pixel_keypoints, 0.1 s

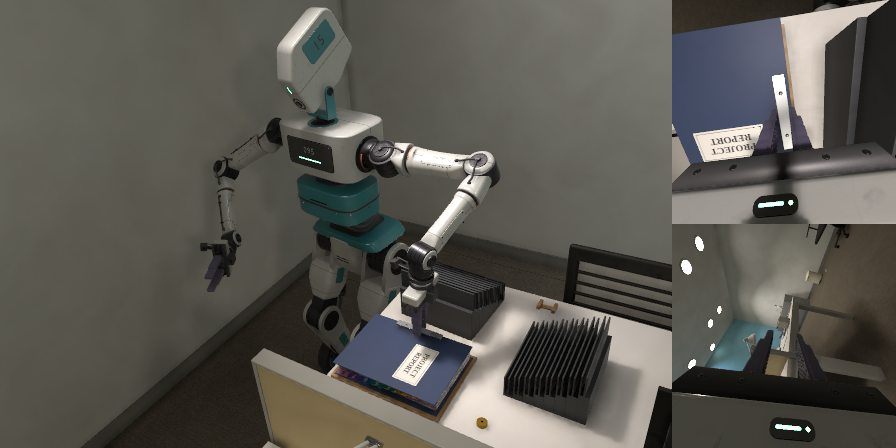R -416 193 1853, -11 51 -85, 4 86 51, 40. L 237 296 1593, 6 82 56, 56 -49 67, 19. Base. Camera 1891, -11 -86 -50

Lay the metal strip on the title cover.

L583607501584651497580657505 B500500500
